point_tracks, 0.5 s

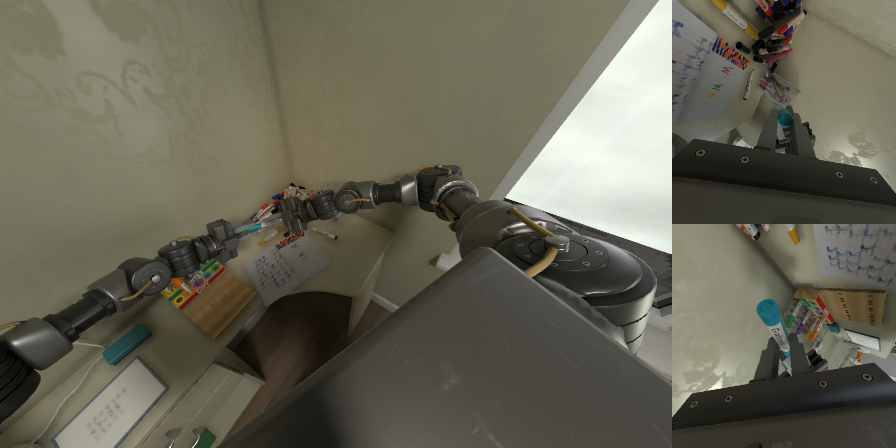R -220 -2 736, -91 27 31, 29 96 2, 15. L -267 15 709, 57 -34 75, -1 -91 -41, 17. Base. Camera 758, 0 -65 -76
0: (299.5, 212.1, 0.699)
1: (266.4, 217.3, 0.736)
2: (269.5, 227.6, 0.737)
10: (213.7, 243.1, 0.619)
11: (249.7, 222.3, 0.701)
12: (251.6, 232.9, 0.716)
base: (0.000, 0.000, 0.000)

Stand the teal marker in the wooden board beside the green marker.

0: (300.7, 212.0, 0.699)
1: (267.0, 215.4, 0.736)
2: (271.2, 229.2, 0.737)
10: (213.0, 243.5, 0.620)
11: (249.5, 225.0, 0.705)
12: (250.6, 230.7, 0.713)
